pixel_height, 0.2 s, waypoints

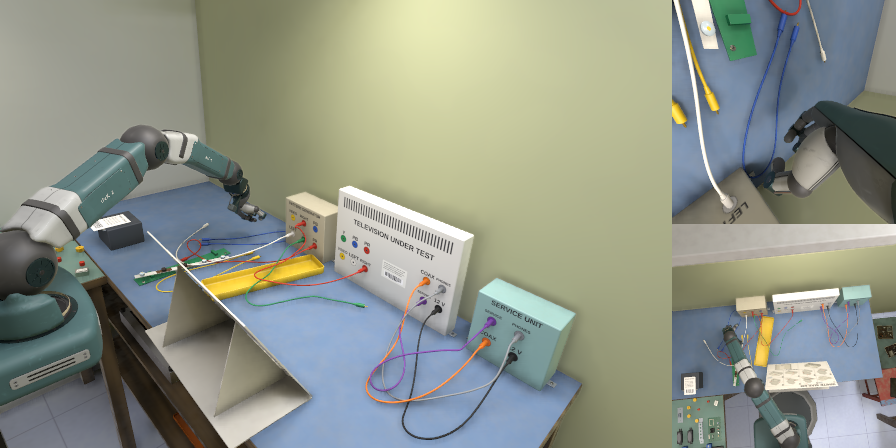R -224 629 1318, 71 67 21, -63 47 62, 16, tips 18 25 106, 17 69 108, 6 43 74. Base. Camera 720, 2 43 90, 100 -5 0

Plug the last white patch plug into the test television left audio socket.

R238218072517508513500t500500500i500500499m500500500 B500500500
